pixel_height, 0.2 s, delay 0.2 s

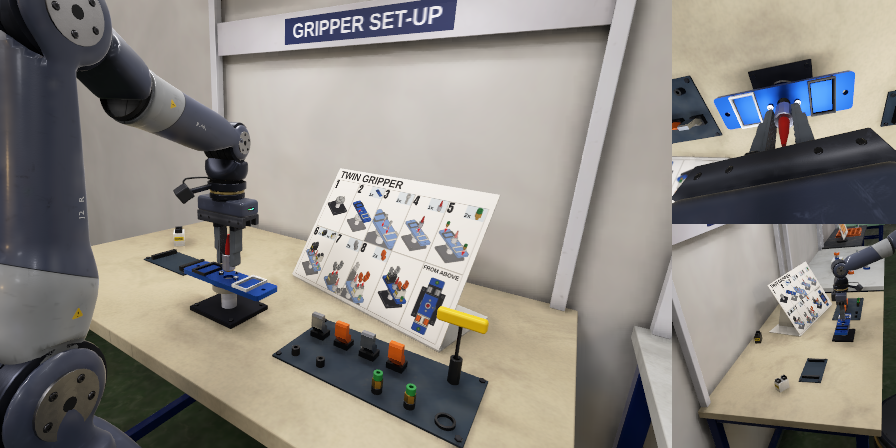R -198 261 682, -1 100 0, -89 -1 46, 23. Base. Camera 373, 1 26 97, 100 -5 0

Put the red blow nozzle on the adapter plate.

R227265095500500500478
